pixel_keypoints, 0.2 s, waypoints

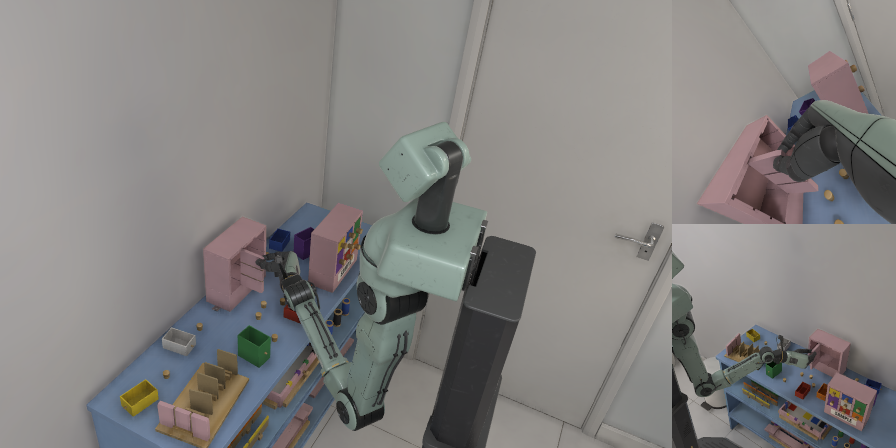R -225 113 1868, -82 -7 56, 54 -39 74, 0, tips 20 45 148, 22 69 150, 8 54 76, -14 52 67. Base. Camera 1375, 8 -82 -57

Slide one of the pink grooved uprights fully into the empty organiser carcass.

R456558501423555499429549503t503522492i504478491m500499500r500500500
